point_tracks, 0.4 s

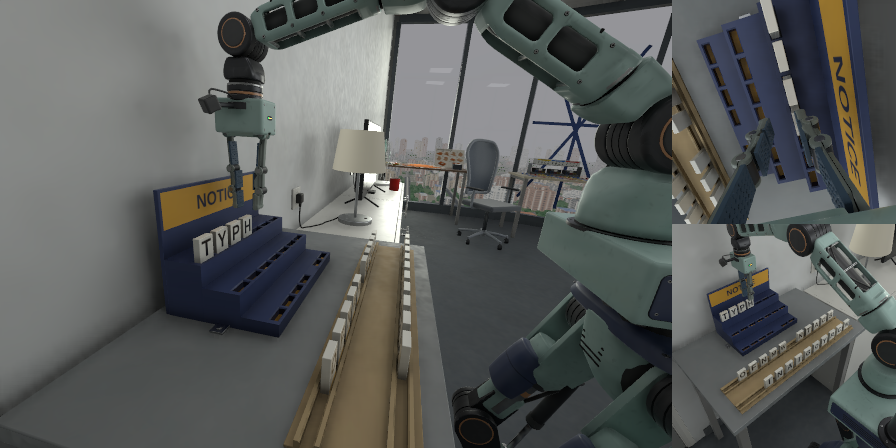R -176 -53 599, -6 96 27, -97 -12 21, 30. Base. Camera 312, 6 -96 -28
0: (245.5, 134.1, 0.567)
1: (258.4, 197.8, 0.594)
2: (235.7, 195.4, 0.604)
base: (0.000, 0.000, 0.000)

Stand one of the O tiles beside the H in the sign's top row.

0: (264.1, 136.3, 0.491)
1: (278.2, 209.2, 0.518)
2: (251.8, 206.3, 0.529)
